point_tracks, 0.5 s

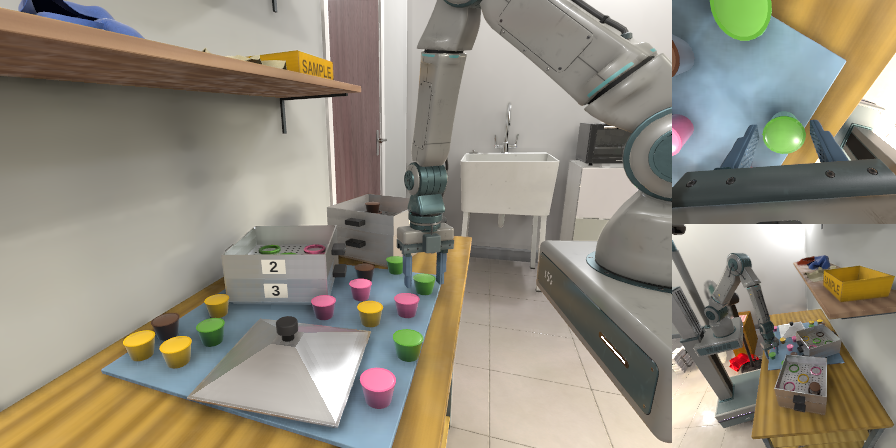R 194 123 815, 5 96 26, 98 -9 15, 63. Camera 382, -4 -96 -27
0: (424.0, 226.3, 0.783)
1: (405.2, 280.8, 0.808)
2: (440.9, 276.6, 0.821)

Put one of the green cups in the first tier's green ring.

0: (424.0, 226.4, 0.784)
1: (408.8, 280.4, 0.810)
2: (437.2, 277.1, 0.820)
